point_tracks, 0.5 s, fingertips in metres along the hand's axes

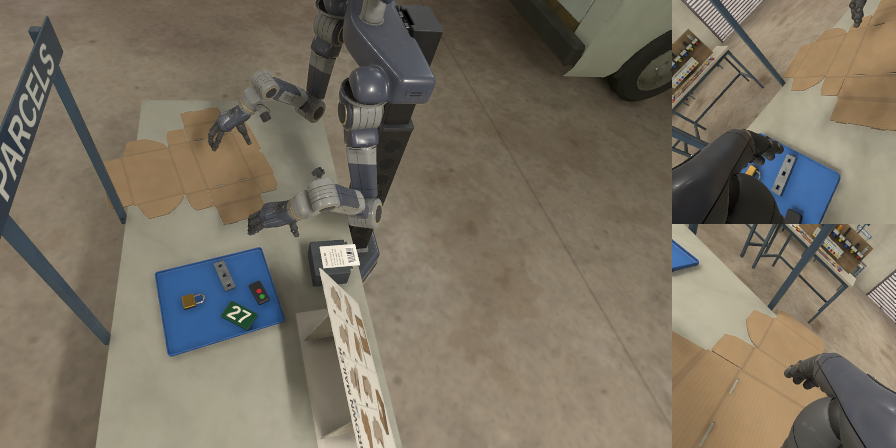R -351 -267 1348, -17 60 78, -91 21 -36, 96, tips 15 -12 123, 21 106 124, 4 106 125, -13 107 122, -28 104 102. L -168 13 1109, -15 57 81, 97 23 2, 96, tips 15 12 123, 21 -106 124, 4 -106 125, -13 -107 122, -28 -104 102. Base. Camera 1117, 15 -58 -80
0: (229.4, 114.4, 1.255)
1: (247.6, 140.9, 1.369)
2: (213.0, 145.9, 1.327)
3 thumb: (0.015, -0.012, 0.123)
4 index: (0.021, 0.106, 0.124)
5 middle: (0.004, 0.106, 0.125)
6 ring: (-0.013, 0.107, 0.122)
7 little: (-0.028, 0.104, 0.102)
10: (275.5, 201.2, 1.012)
11: (294.7, 232.5, 1.111)
12: (253.7, 223.0, 1.108)
13 thumb: (0.015, 0.012, 0.123)
14 index: (0.021, -0.106, 0.124)
15 middle: (0.004, -0.106, 0.125)
16 ring: (-0.013, -0.107, 0.122)
17 little: (-0.028, -0.104, 0.102)
base: (0.000, 0.000, 0.000)

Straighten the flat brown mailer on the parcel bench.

0: (226.9, 98.3, 1.315)
1: (240.4, 123.7, 1.436)
2: (212.2, 133.5, 1.369)
10: (237.9, 190.7, 1.050)
11: (258.0, 221.5, 1.151)
12: (218.3, 211.1, 1.145)
